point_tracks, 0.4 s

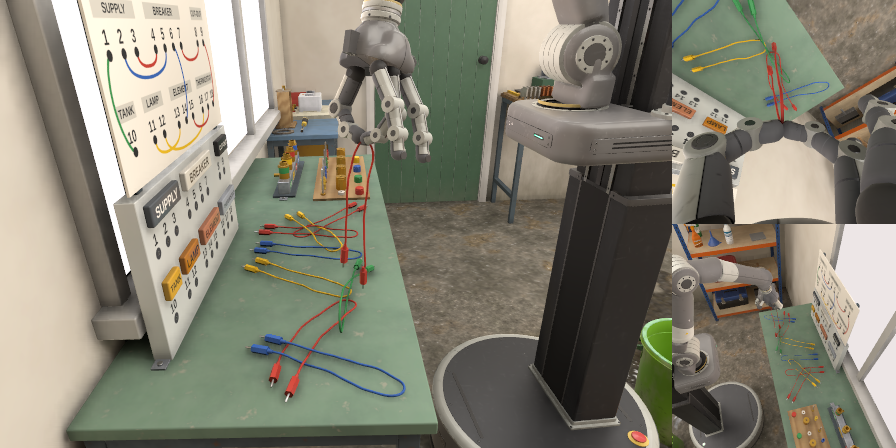R 43 -130 697, -13 97 18, 70 22 -68, 0, tips 0 -12 158, 30 95 176, 0 7 161, -30 95 176. Camera 479, -4 -91 -41
0: (373.5, 61.7, 0.675)
1: (357.5, 140.2, 0.704)
2: (366.9, 141.4, 0.690)
3: (0.000, -0.012, 0.158)
4: (0.030, 0.095, 0.176)
5: (0.000, 0.007, 0.161)
6: (-0.030, 0.095, 0.176)

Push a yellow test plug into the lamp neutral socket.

0: (364.2, 23.3, 0.644)
1: (351.1, 107.7, 0.671)
2: (361.9, 108.0, 0.660)
3: (0.000, -0.005, 0.154)
5: (0.000, -0.007, 0.153)
